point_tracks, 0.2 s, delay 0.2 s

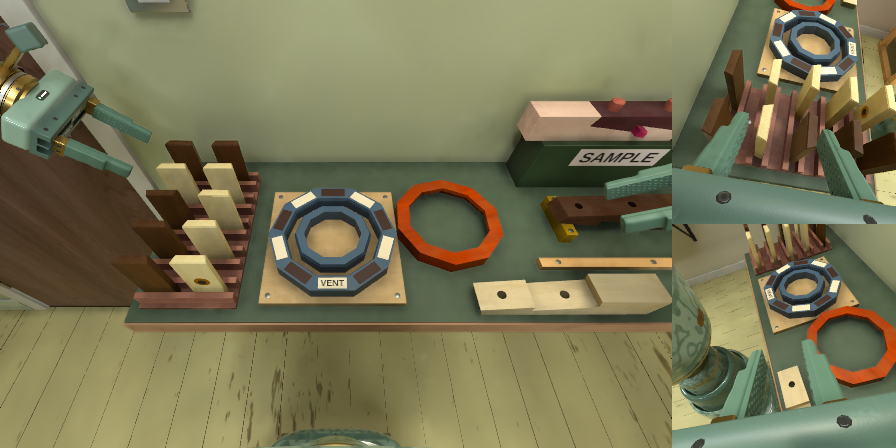R 300 -20 319, -83 23 51, 14 -80 59, 34. L -301 -109 457, 76 39 52, -1 81 -59, 65. Base. Head 0 54. Camera 472, 0 -59 -81
0: (816.3, 165.1, 0.257)
1: (638.7, 224.7, 0.303)
2: (616.8, 184.6, 0.335)
10: (27.4, 101.1, 0.395)
11: (119.0, 169.6, 0.432)
12: (142.0, 131.2, 0.482)
base: (0.000, 0.000, 0.000)
head: (-0.002, 0.943)

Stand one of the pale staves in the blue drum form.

10: (71.5, 117.7, 0.432)
11: (156.7, 171.7, 0.481)
12: (167.4, 148.4, 0.512)
head: (-0.002, 0.941)
